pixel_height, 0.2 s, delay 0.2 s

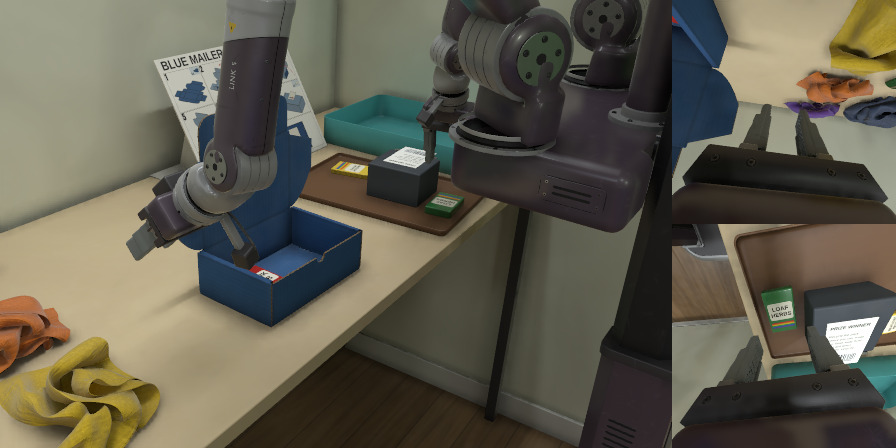R 241 470 1298, 10 98 19, -89 -1 46, 63. L -227 421 806, -59 68 44, -60 0 -80, 36. Base. Camera 586, 2 43 90, 100 -4 0

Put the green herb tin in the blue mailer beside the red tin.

R447160112502501500471 L150241164500500500500 B500500500
